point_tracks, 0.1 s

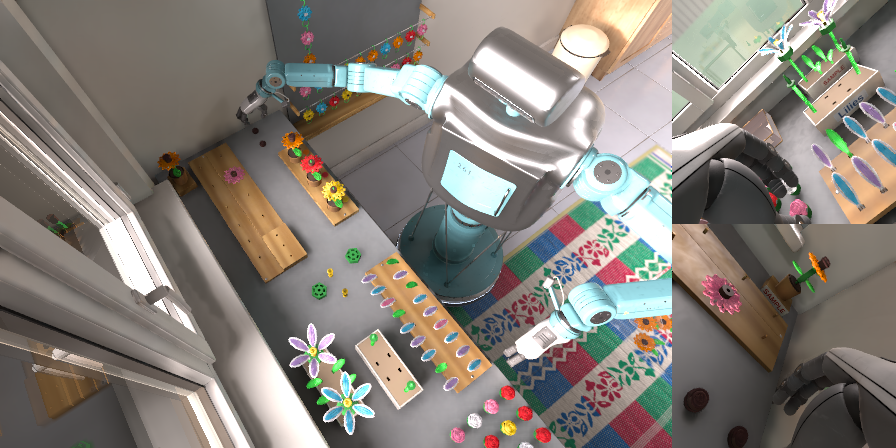R -298 -388 1525, -6 25 97, -92 35 -15, 46, tips 15 16 124, 24 77 125, 6 77 125. L 440 303 1006, 3 47 88, 79 -55 26, 28, tips 15 -25 124, 24 -68 126, 6 -68 125. Base. Camera 1248, -3 -47 -88
0: (249.1, 99.5, 1.409)
1: (262.2, 114.2, 1.530)
2: (245.2, 119.8, 1.520)
3: (0.015, 0.016, 0.124)
4: (0.024, 0.077, 0.125)
5: (0.006, 0.077, 0.125)
10: (536.6, 337.1, 0.900)
11: (523.6, 342.0, 1.012)
12: (510.2, 354.4, 1.000)
13: (0.015, -0.025, 0.124)
14: (0.024, -0.068, 0.126)
15: (0.006, -0.068, 0.125)
base: (0.000, 0.000, 0.000)

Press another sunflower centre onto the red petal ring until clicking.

0: (247.1, 104.0, 1.439)
1: (260.2, 117.7, 1.560)
2: (243.1, 122.4, 1.552)
3: (0.016, 0.016, 0.124)
4: (0.024, 0.078, 0.126)
5: (0.006, 0.078, 0.125)
10: (536.4, 337.1, 0.900)
11: (523.4, 342.1, 1.012)
12: (510.0, 354.4, 1.000)
13: (0.015, -0.025, 0.125)
